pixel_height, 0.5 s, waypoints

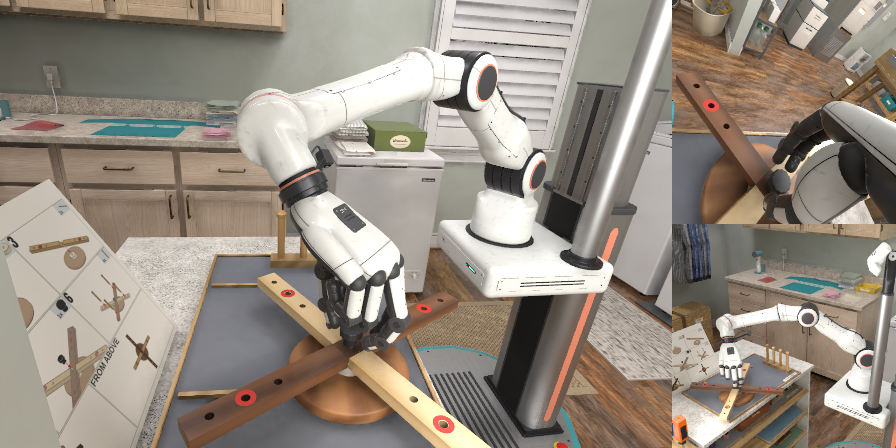R 47 347 464, -2 100 -1, 87 1 -49, 41, tips 21 35 177, 34 97 178, 9 97 178, -14 57 94, -30 55 85. Camera 448, 2 39 92, 100 -6 0

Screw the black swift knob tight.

R353324101501500500490t500505500i500495500m500495500r500500499l500500500
